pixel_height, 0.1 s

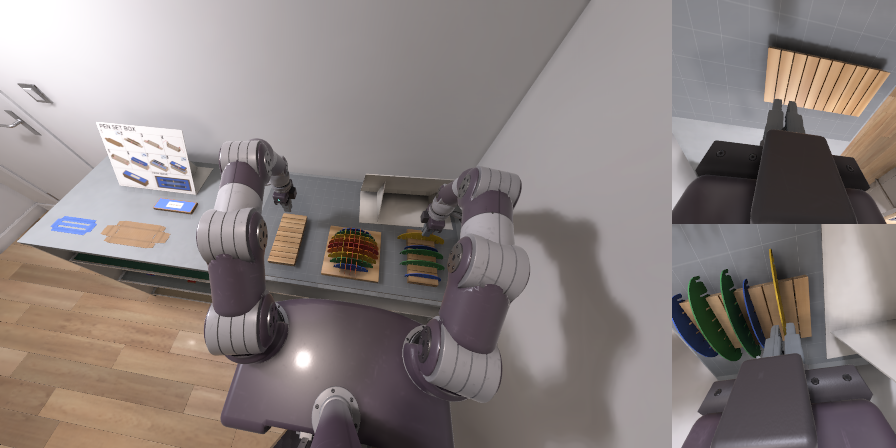R 361 770 464, 1 100 0, 15 0 99, 9. L -197 730 556, -1 100 1, -15 1 -99, 8. Base. Camera 866, 0 84 55, 100 0 0

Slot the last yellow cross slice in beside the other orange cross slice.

R424232089500500500501 L287206136500500500501 B500500500
